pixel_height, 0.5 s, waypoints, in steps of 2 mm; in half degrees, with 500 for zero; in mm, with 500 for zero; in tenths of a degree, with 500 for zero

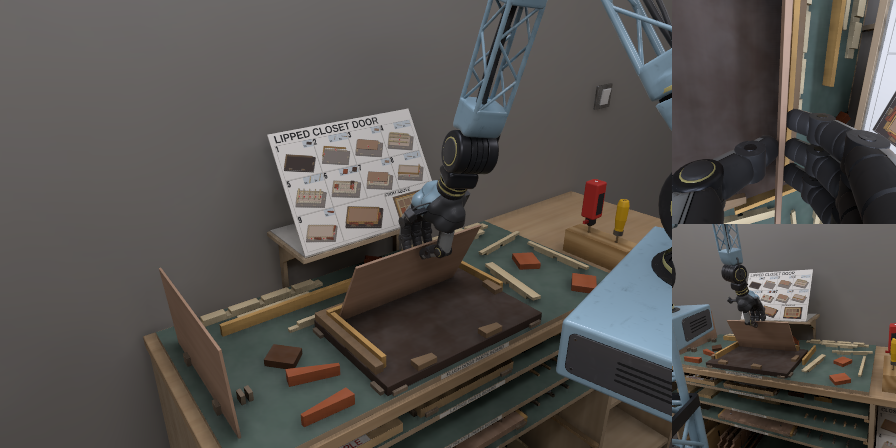R 169 544 1110, -25 88 40, -47 -47 75, 3, tips 0 -17 176, 30 9 179, 0 10 177, -30 9 178. Base. Camera 1610, -2 40 92, 100 5 0

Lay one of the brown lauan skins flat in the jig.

R437272508500500501512t500495500i500507499m500507500r500507500 B500500500
